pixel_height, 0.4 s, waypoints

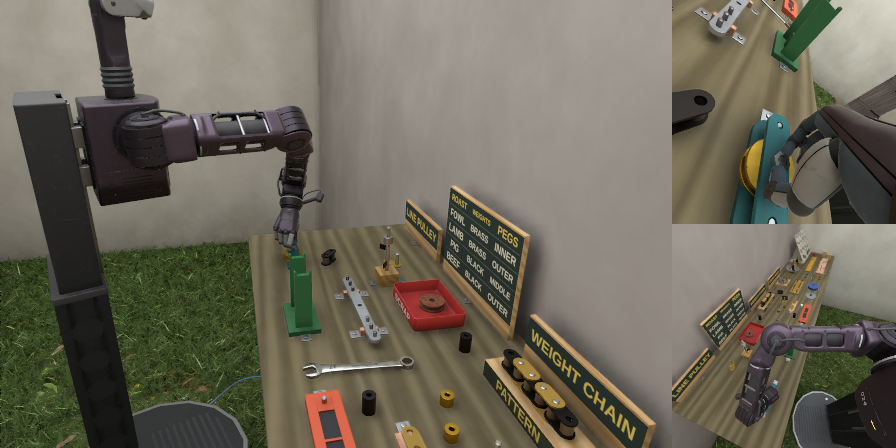R -121 559 1194, 0 100 0, -15 0 -99, 6, tips 16 26 90, 15 51 92, 6 37 55, -8 33 50, -18 33 45. Base. Camera 593, 0 37 93, 100 0 0

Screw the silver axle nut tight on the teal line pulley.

R292249034500605500494t500510495i502489495m500500499r499502498l500501498 B500500500
